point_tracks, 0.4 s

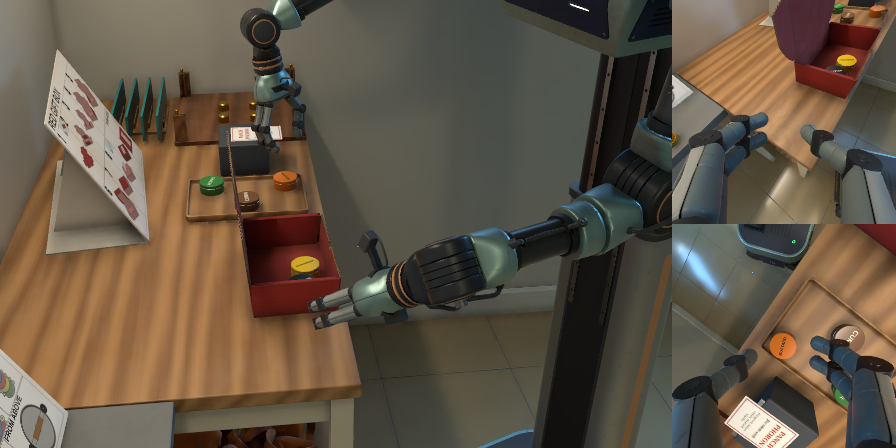R -107 -179 1725, 18 87 46, -68 44 -58, 56, tips 0 -37 145, 12 36 146, -12 35 146. L -2 121 1173, -59 28 76, 74 -17 65, 34, tips 0 26 146, 12 -25 147, -12 -25 147. Base. Camera 834, 0 -87 -50
0: (271.4, 82.5, 1.670)
1: (296.5, 130.3, 1.747)
2: (270.5, 144.2, 1.703)
3: (0.000, -0.037, 0.145)
4: (0.012, 0.036, 0.146)
5: (-0.012, 0.035, 0.146)
10: (388.2, 289.8, 1.082)
11: (347.9, 303.7, 1.190)
12: (319.4, 312.7, 1.155)
13: (0.000, 0.026, 0.146)
14: (0.012, -0.025, 0.147)
15: (-0.012, -0.025, 0.147)
base: (0.000, 0.000, 0.000)

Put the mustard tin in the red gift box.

0: (270.3, 102.8, 1.706)
1: (293.6, 146.4, 1.791)
2: (272.7, 162.7, 1.741)
4: (0.012, 0.036, 0.147)
10: (388.2, 289.9, 1.082)
11: (347.9, 303.7, 1.190)
12: (319.3, 312.8, 1.155)
15: (-0.012, -0.026, 0.147)
base: (0.000, 0.000, 0.001)
